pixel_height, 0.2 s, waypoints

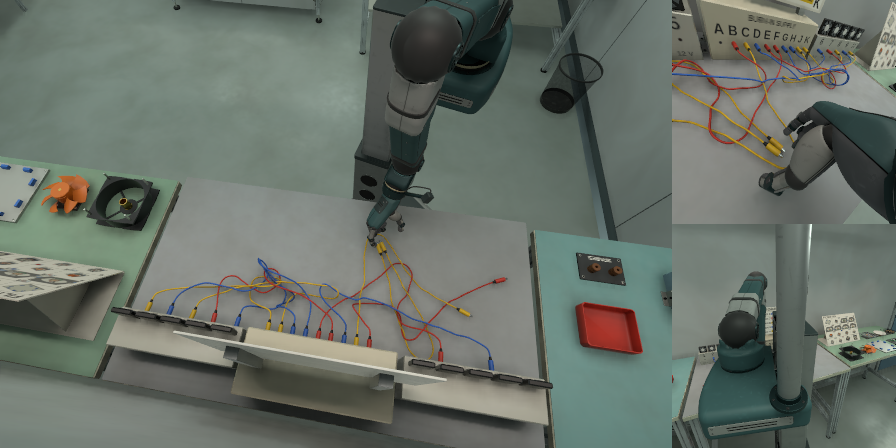R 131 891 402, 29 93 -21, -87 16 -47, 47, tips 15 4 123, 15 90 124, 6 43 75. Base. Camera 943, -1 90 44, 100 1 0

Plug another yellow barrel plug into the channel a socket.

R391240046495501498499t500500500i500500500m500500501
